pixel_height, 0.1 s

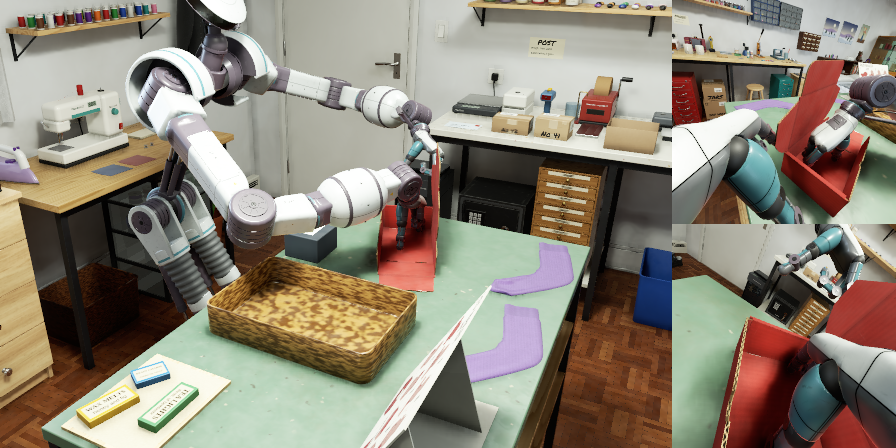R 226 825 1762, 2 100 2, 50 -3 87, 84, tips 21 -16 151, 21 123 154, 8 54 93. L 259 704 1928, -40 77 -49, -76 2 64, 86, tips 21 14 152, 22 -130 152, 9 -54 93. Base. Camera 843, 0 41 91, 100 0 0

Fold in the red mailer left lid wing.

R409240000505500499485t505516504i501490502m500500500 L407178141500484496499t500500500i500501501m500500500 B500500500
